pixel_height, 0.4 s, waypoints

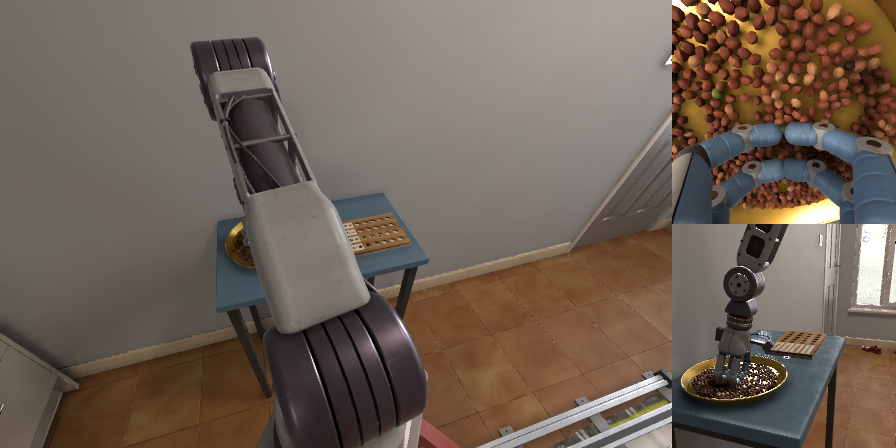R -251 702 701, -8 98 18, -92 0 -40, 2, tips 18 -9 129, 18 9 129, -18 5 132, -18 -6 131. Head -69 42. Camera 707, 0 66 75, 100 0 0

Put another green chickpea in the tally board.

R260238014500500500498t500502499i500496499m500493496r500507496
